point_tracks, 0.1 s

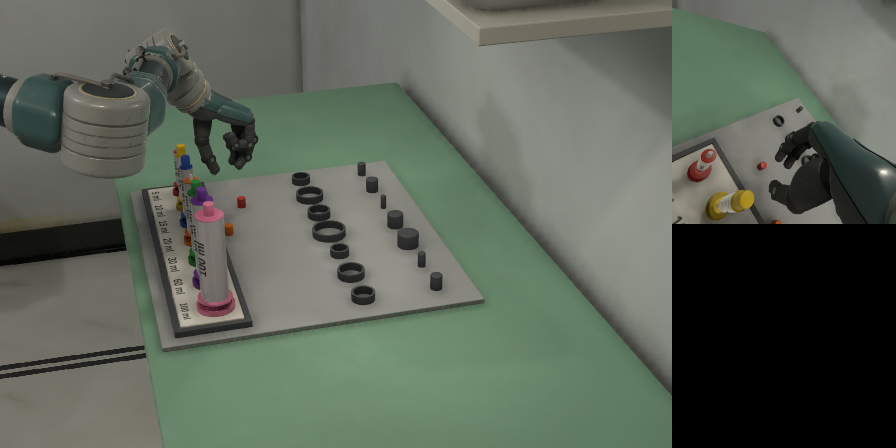R -171 -95 1735, 3 88 47, 77 -32 55, 23, tips 16 28 124, 24 66 125, 6 65 125, -10 40 66, -21 39 60. Camera 805, -2 -89 -46
0: (218.1, 88.6, 1.678)
1: (212.8, 165.4, 1.723)
2: (235.8, 157.3, 1.746)
3: (0.016, 0.028, 0.124)
4: (0.024, 0.066, 0.125)
5: (0.006, 0.065, 0.125)
6: (-0.010, 0.040, 0.066)
7: (-0.021, 0.039, 0.060)

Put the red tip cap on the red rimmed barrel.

0: (231.7, 103.7, 1.710)
1: (225.5, 178.9, 1.754)
2: (248.0, 171.0, 1.778)
3: (0.015, 0.027, 0.124)
6: (-0.010, 0.040, 0.065)
